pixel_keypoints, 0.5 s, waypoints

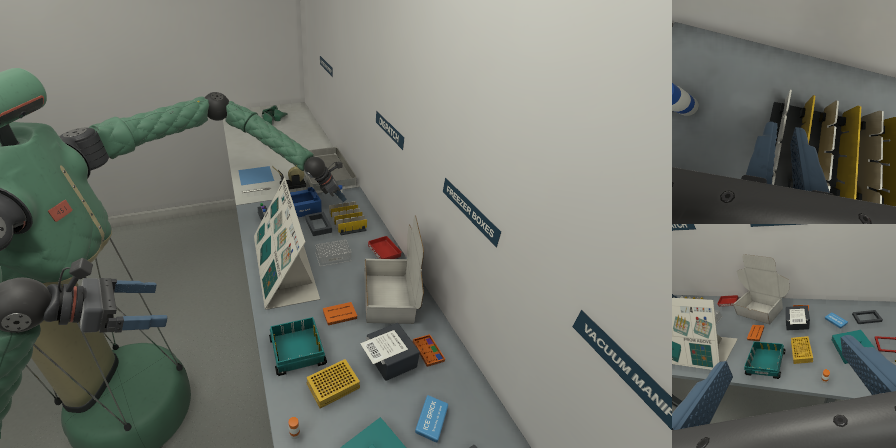R -354 155 785, 80 11 59, 51 39 -77, 110. L 29 -119 1805, 56 56 61, 28 56 -78, 16. Base. Camera 1042, 0 -81 -59

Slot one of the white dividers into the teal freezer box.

R247618500314592500325645500 L494443512510470512507464512 B500500500
